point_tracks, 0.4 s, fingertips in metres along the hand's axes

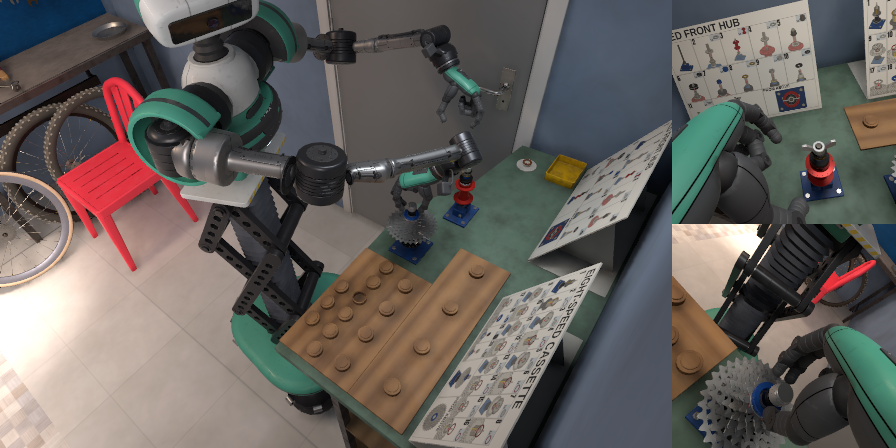R 190 -44 1128, 8 65 76, -92 -24 31, 31, tips 15 23 124, 24 69 125, 6 70 125, -10 40 66, -21 40 59. L 318 -263 1170, -10 90 43, -88 -28 38, 40, tips 15 -9 117, 15 -85 118, 6 -43 75, -9 -40 66, -21 -39 60. Base. Camera 995, -10 -66 -74
0: (413.1, 169.9, 1.038)
1: (420.7, 207.7, 1.121)
2: (400.8, 203.0, 1.136)
3 thumb: (0.015, 0.023, 0.124)
4 index: (0.024, 0.069, 0.125)
5 middle: (0.006, 0.070, 0.125)
6 ring: (-0.010, 0.040, 0.066)
7 little: (-0.021, 0.040, 0.059)
10: (467.5, 73.9, 1.119)
11: (445.8, 119.7, 1.182)
12: (468.8, 124.2, 1.159)
13 thumb: (0.015, -0.009, 0.117)
14 index: (0.015, -0.085, 0.118)
15 middle: (0.006, -0.043, 0.075)
16 ring: (-0.009, -0.040, 0.066)
17 little: (-0.021, -0.039, 0.060)
base: (0.000, 0.000, 0.000)

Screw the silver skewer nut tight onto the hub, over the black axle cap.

0: (413.5, 169.5, 1.038)
1: (421.4, 207.5, 1.120)
2: (401.3, 203.6, 1.135)
5 middle: (0.006, 0.069, 0.125)
6 ring: (-0.010, 0.041, 0.065)
10: (467.4, 73.9, 1.118)
11: (445.8, 119.7, 1.181)
12: (468.7, 124.2, 1.158)
13 thumb: (0.016, -0.009, 0.117)
14 index: (0.015, -0.084, 0.118)
16 ring: (-0.009, -0.040, 0.065)
